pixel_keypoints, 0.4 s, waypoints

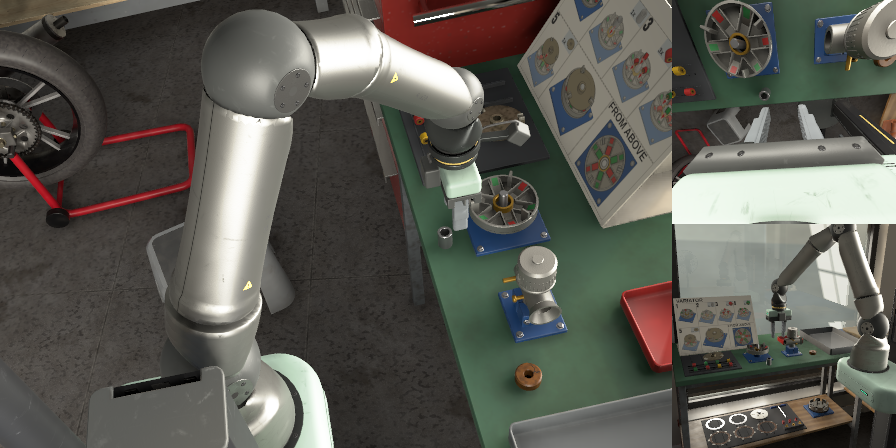R 178 -22 1155, 14 61 78, 15 76 -63, 40. Base. Camera 1042, -14 -62 -78

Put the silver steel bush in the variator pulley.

R608406572 B500500500
